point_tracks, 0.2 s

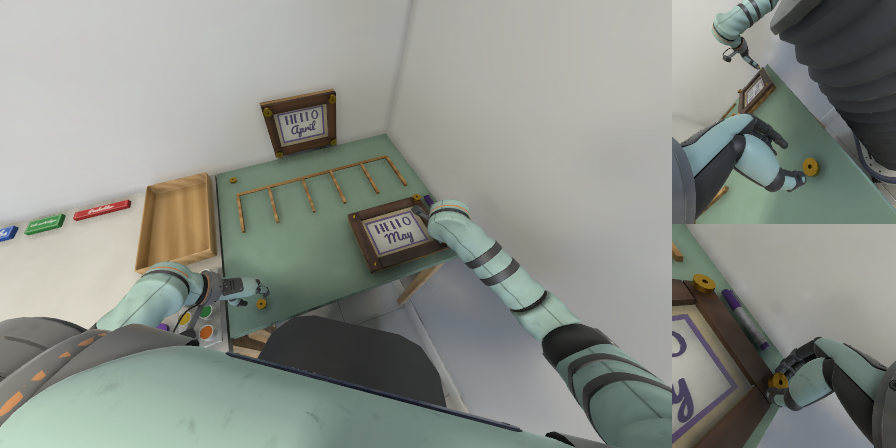R 314 39 641, 2 54 84, 87 -43 25, 19, tips 13 23 104, 18 55 105, 4 55 105. L -196 181 542, 1 54 84, -91 35 -21, 24, tips 12 -14 105, 12 -64 105, 5 -36 62. Base. Head 12 53. Camera 616, -1 -54 -84
0: (464.4, 212.3, 0.540)
1: (439.8, 239.7, 0.636)
2: (449.9, 233.7, 0.646)
3: (0.013, 0.023, 0.104)
4: (0.018, 0.055, 0.105)
5: (0.004, 0.055, 0.105)
10: (234.7, 281.8, 0.441)
11: (244.9, 301.6, 0.538)
12: (262.8, 294.0, 0.547)
13: (0.012, -0.014, 0.105)
14: (0.012, -0.064, 0.105)
15: (0.005, -0.036, 0.062)
base: (0.000, 0.000, 0.000)
head: (0.211, 0.932)

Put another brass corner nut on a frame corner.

0: (464.1, 212.8, 0.541)
1: (441.5, 238.8, 0.639)
2: (447.7, 235.1, 0.645)
3: (0.013, 0.033, 0.102)
4: (0.017, 0.048, 0.103)
5: (0.004, 0.052, 0.104)
10: (234.6, 281.9, 0.441)
11: (244.9, 301.7, 0.537)
12: (262.8, 294.0, 0.547)
